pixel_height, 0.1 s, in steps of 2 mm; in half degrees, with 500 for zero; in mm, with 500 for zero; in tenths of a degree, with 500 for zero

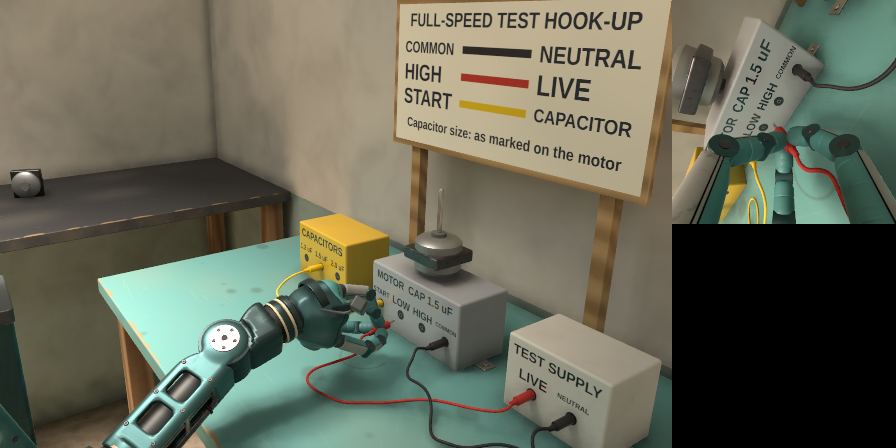R 58 438 822, 74 43 51, -36 90 -23, 5, tips 0 -6 148, 11 6 151, -12 7 151. Base. Camera 1341, 0 32 95, 100 0 0

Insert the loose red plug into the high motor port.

R390329446493508511495t500503498i478493486m521493487 B500500500
